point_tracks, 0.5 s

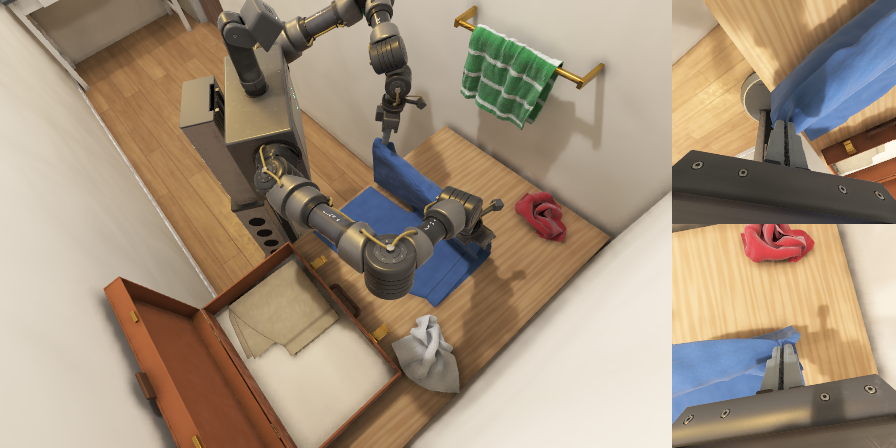R 414 40 1049, 51 28 81, 58 58 -57, 3. L 159 -272 1164, -6 58 81, -11 80 -59, 3. Base. Camera 1927, -14 -48 -87
0: (469.2, 225.1, 0.952)
1: (474.9, 234.4, 1.056)
2: (481.2, 239.1, 1.043)
10: (391.5, 106.8, 1.067)
11: (384.5, 140.7, 1.158)
12: (384.6, 136.0, 1.171)
base: (0.000, 0.000, 0.000)

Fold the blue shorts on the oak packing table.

0: (467.3, 226.6, 0.949)
1: (473.6, 235.7, 1.052)
2: (479.7, 240.4, 1.039)
10: (389.5, 108.0, 1.062)
11: (381.6, 141.8, 1.152)
12: (381.8, 137.4, 1.165)
